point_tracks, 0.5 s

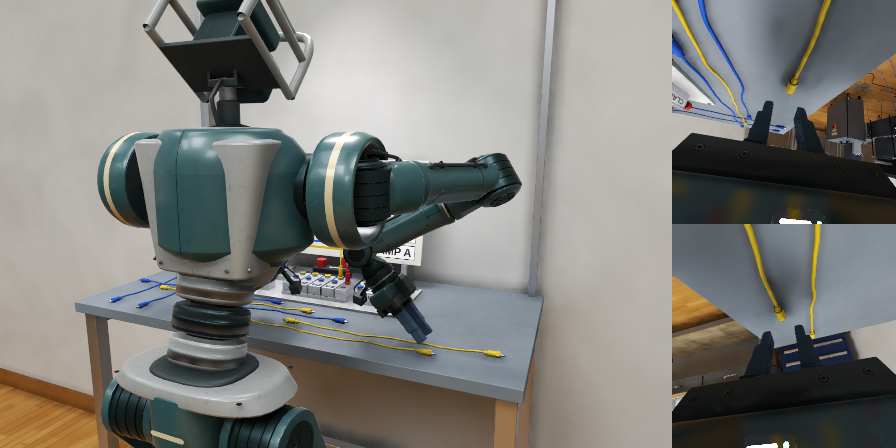R 176 222 1043, 60 79 -13, 45 -20 87, 30. L -235 184 1241, -59 68 43, -42 19 -89, 30. Base. Camera 462, -1 -98 -19
0: (385.1, 284.5, 1.059)
1: (417.5, 336.6, 1.022)
2: (424.9, 327.3, 1.065)
10: (264.6, 267.0, 1.190)
11: (232.0, 302.4, 1.219)
12: (244.1, 295.8, 1.263)
base: (0.000, 0.000, 0.000)

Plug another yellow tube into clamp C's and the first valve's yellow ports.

0: (385.0, 292.4, 1.059)
1: (418.6, 344.0, 1.021)
2: (425.3, 334.8, 1.065)
10: (266.2, 274.5, 1.189)
11: (232.5, 308.8, 1.218)
12: (244.8, 302.3, 1.262)
